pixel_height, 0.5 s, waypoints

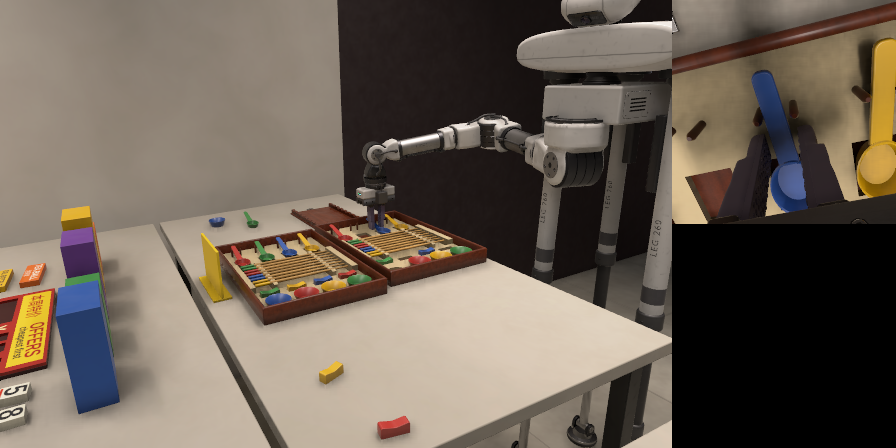R 107 464 1467, 0 100 -1, 90 0 45, 22. Base. Camera 492, -1 30 95, 100 4 0

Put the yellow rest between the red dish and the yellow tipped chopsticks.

R375208081501500499500 B500500500
